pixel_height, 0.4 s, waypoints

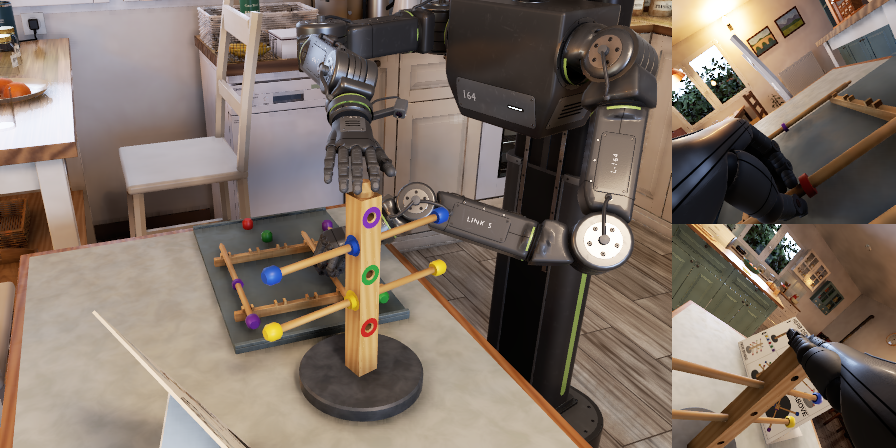R 34 355 808, 0 93 -36, 2 -36 -93, 26, tips 46 87 62, 24 121 81, 2 130 83, -15 122 82, -34 103 71. L -24 573 997, -41 91 4, 88 38 30, 6, tips 11 -17 106, 17 -33 95, 4 -37 96, -8 -29 83, -18 -34 80. Base. Camera 611, 0 44 90, 100 0 0

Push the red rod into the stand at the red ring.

R360207242506501500484i489490509m508474521r500500500l500499501 L322269040500500500494t500495499i500503498m500500500r500500500l501500500 B500500500
